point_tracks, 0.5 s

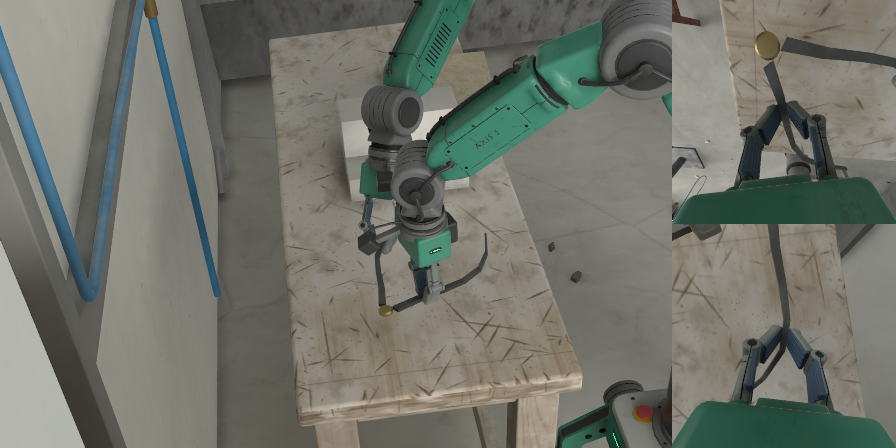R 71 35 1589, -8 98 20, -95 -13 28, 8. L 136 100 1481, 10 77 63, -39 -55 74, 10. Camera 1147, -9 -76 -64
0: (385.8, 170.7, 1.565)
1: (387.9, 246.2, 1.585)
2: (371.0, 243.8, 1.593)
10: (422.3, 228.8, 1.405)
11: (421.6, 284.4, 1.492)
12: (430.8, 296.5, 1.470)

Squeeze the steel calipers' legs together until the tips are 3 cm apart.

0: (426.7, 175.2, 1.543)
1: (415.5, 250.2, 1.568)
2: (404.6, 246.3, 1.578)
10: (420.9, 227.0, 1.408)
11: (420.6, 283.9, 1.492)
12: (426.9, 292.3, 1.477)
